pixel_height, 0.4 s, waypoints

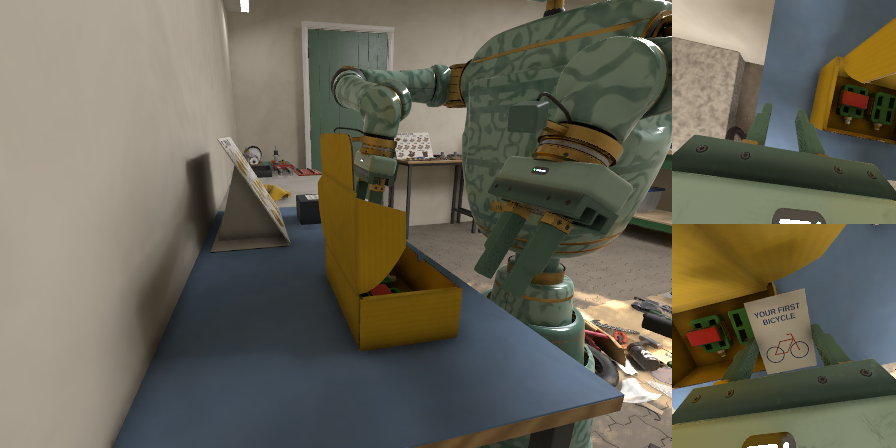R 53 160 631, -17 98 1, -20 -4 98, 73. L 171 143 318, -45 89 -10, -21 0 98, 34. Base. Camera 278, 0 27 96, 100 1 0

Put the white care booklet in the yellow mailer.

R371246078498492501492 L500272135501501500500 B500500500
